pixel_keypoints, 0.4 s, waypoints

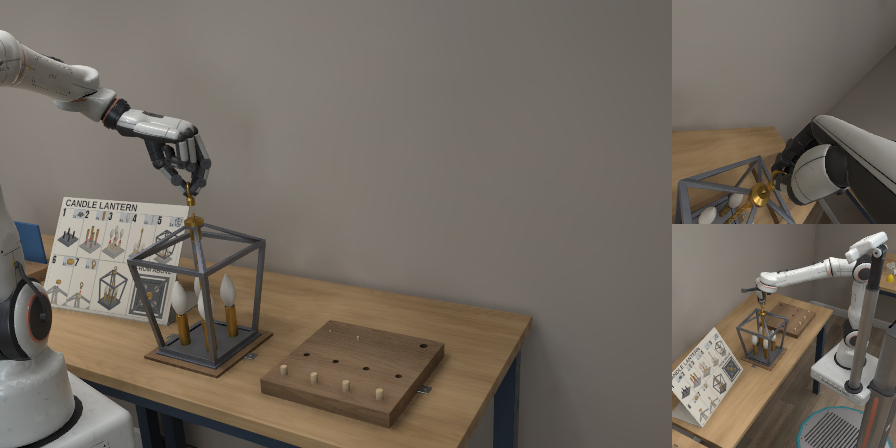R -307 -79 1372, 28 90 32, 95 -31 3, 0, tips 21 58 176, 33 73 178, 9 73 177, -15 60 80, -31 59 72. Base. Camera 680, -6 -95 -31

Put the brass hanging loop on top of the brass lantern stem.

R335369504t502515495i498490496m499492496r500500500l501500501 B500500500
